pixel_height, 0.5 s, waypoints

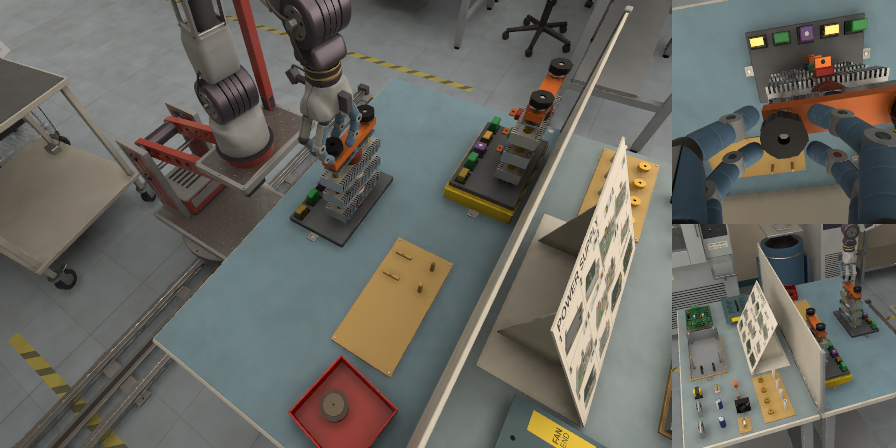R -48 507 541, 1 100 0, 66 -1 75, 40, tips 18 -28 147, 18 28 147, -18 28 146, -18 -28 147. Camera 766, -7 82 57, 100 8 0

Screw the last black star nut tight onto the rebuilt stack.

R332144259500414500479t500510500i500491500m500491500r500509500
